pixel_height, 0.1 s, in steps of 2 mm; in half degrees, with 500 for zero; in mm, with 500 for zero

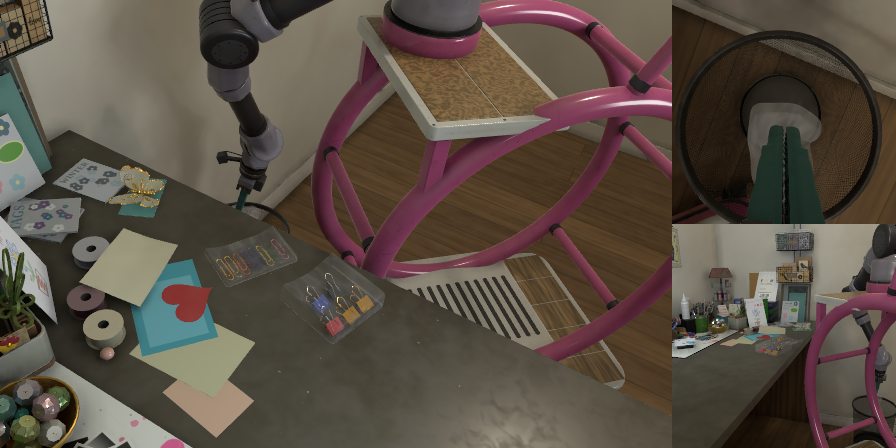R -149 1128 1272, -24 97 4, 21 1 98, 2. Camera 1498, 7 67 74, 99 -10 0

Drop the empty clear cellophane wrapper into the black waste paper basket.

R238208184500501500540
